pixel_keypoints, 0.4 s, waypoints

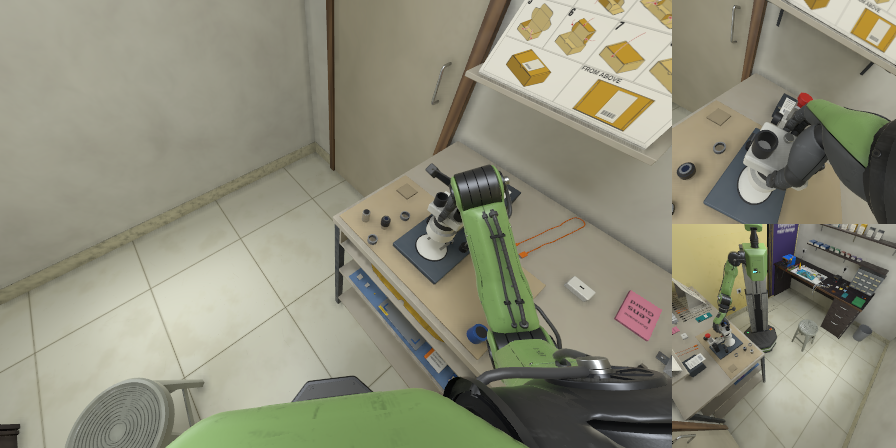R 290 -38 671, -9 46 88, 76 -54 36, 65, tips 15 6 124, 20 86 125, 4 86 125, -13 86 122. Base. Camera 742, 0 -58 -82

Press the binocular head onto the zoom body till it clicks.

R641433501602490498625461504t501492499i500507500m500507500r500507500 B500500500
